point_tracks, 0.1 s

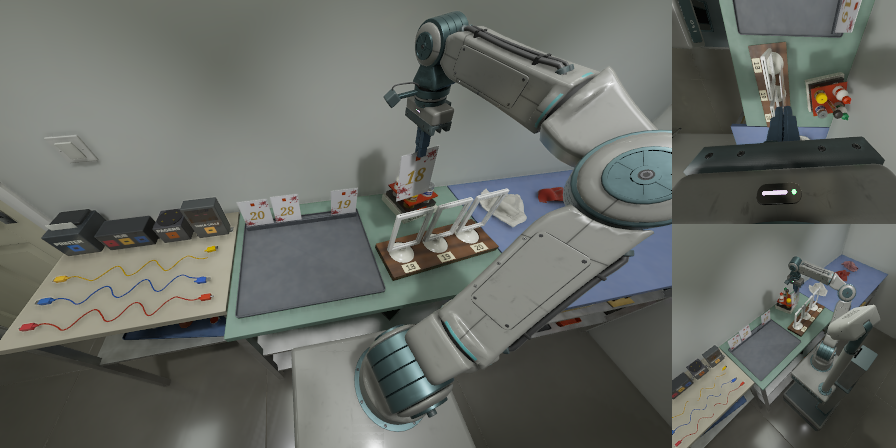R 214 -184 578, 12 64 76, -29 -71 64, 0. Base. Camera 714, 0 -67 -74
0: (428.7, 100.4, 0.487)
1: (422.0, 152.1, 0.571)
2: (417.7, 148.0, 0.584)
base: (0.000, 0.000, 0.000)

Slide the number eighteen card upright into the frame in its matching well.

0: (433.9, 104.8, 0.473)
1: (426.3, 157.1, 0.558)
2: (421.7, 152.9, 0.571)
